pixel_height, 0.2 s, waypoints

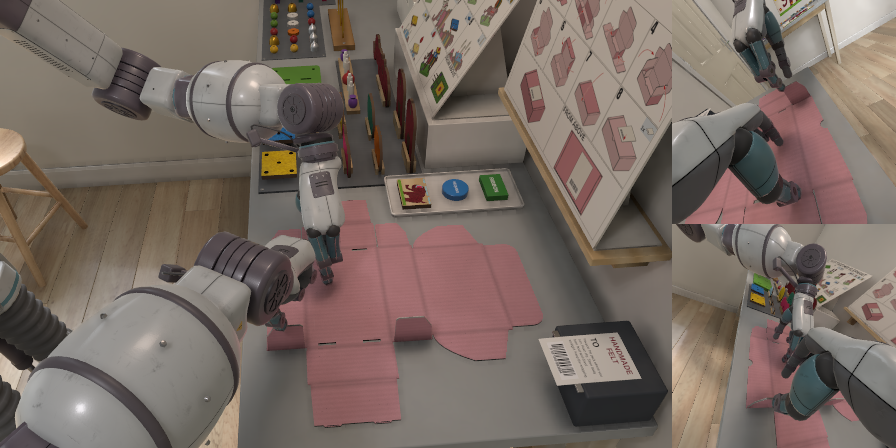R -86 679 572, 1 99 10, 37 -10 93, 18, tips 22 31 153, 23 85 155, 9 54 93. L -44 740 734, 0 100 0, -25 0 97, 48, tips 22 -11 154, 21 -106 155, 8 -54 93. Base. Camera 775, -2 67 74, 100 2 0

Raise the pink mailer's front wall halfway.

R284309091494473500497t500503500i500498500m500500501 L337260034500500500504t499502500i500498500m500501500 B500500500
